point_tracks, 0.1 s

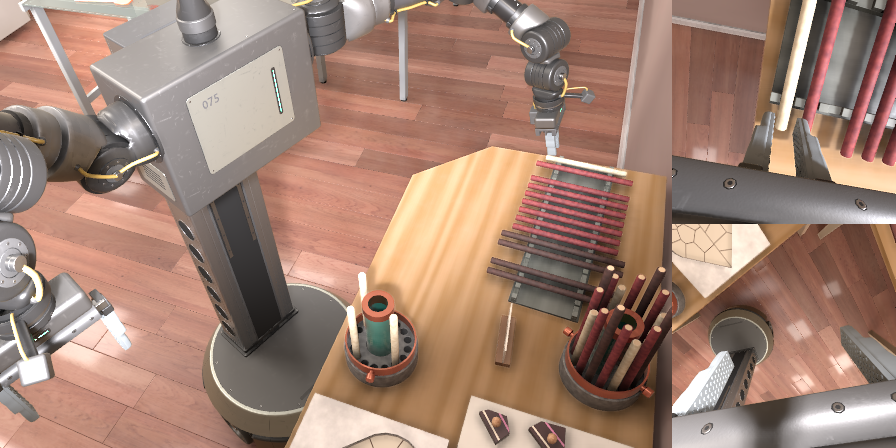R -300 172 656, 10 68 73, -70 57 -44, 110. L 543 -193 1420, 31 72 62, -44 68 -58, 21. Base. Camera 1813, -10 -68 -73
0: (23.7, 313.5, 0.569)
1: (123.6, 335.1, 0.685)
2: (22.5, 412.0, 0.628)
10: (548.5, 105.0, 1.346)
11: (550.5, 150.8, 1.408)
12: (554.0, 141.0, 1.431)
base: (0.000, 0.000, 0.000)

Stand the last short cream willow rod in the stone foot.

0: (23.5, 313.3, 0.569)
1: (123.4, 335.0, 0.685)
2: (22.4, 411.9, 0.628)
10: (548.0, 106.1, 1.348)
11: (550.0, 151.8, 1.410)
12: (553.5, 142.0, 1.434)
base: (0.000, 0.000, -0.001)
